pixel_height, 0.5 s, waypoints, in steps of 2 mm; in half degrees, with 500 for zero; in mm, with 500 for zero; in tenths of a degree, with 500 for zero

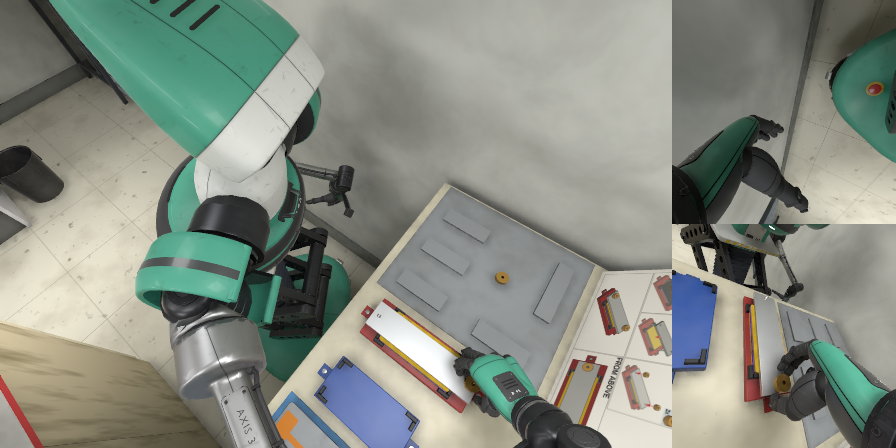R 221 659 46, 0 100 0, -30 0 96, 35, tips 15 22 124, 24 72 125, 6 72 125, -10 40 66, -21 39 59. L -94 969 665, -80 60 9, -57 -69 -44, 96, tips 15 12 123, 21 -106 124, 4 -106 125, -13 -107 122, -28 -104 102. Base. Camera 1574, -3 86 51, 100 4 0

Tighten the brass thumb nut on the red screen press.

R471384458500415501501t500500500i500499500m500500500r500501500l500500500 L319201302 B500500500
